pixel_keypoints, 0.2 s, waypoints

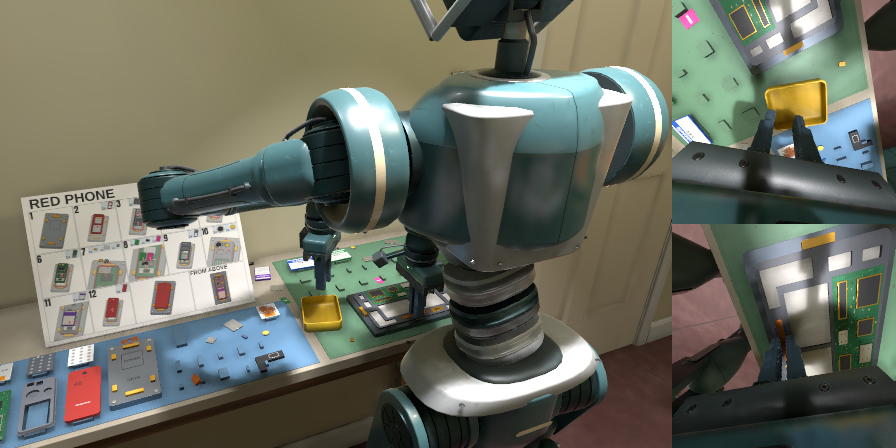R 169 181 1073, 0 90 44, -39 -40 83, 8. L -27 118 1077, 0 90 44, -28 42 -86, 25. Base. Camera 656, 0 -90 -44

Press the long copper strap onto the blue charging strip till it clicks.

R583552499583632497574619502 L485506500 B500500500
